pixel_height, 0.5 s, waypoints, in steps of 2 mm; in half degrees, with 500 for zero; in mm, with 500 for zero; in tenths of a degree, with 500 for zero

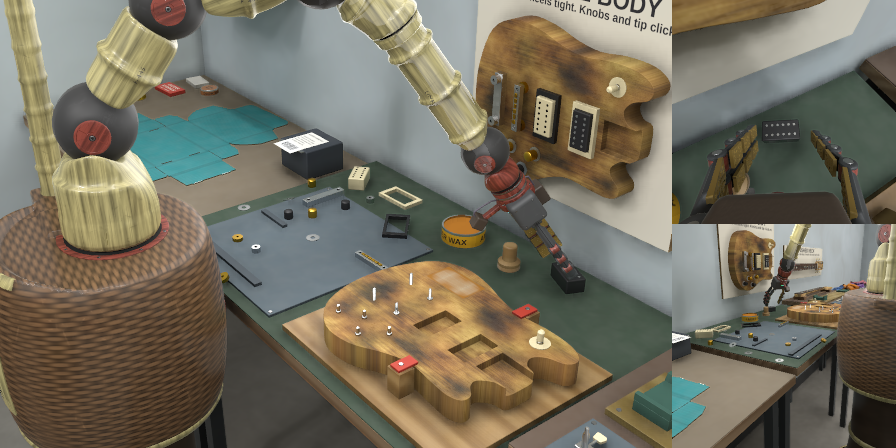R 394 810 1356, 55 83 10, 18 -1 -98, 84. Base. Camera 1695, -1 47 88, 100 2 0

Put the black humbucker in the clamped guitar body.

R562264432501499501500 B500500500
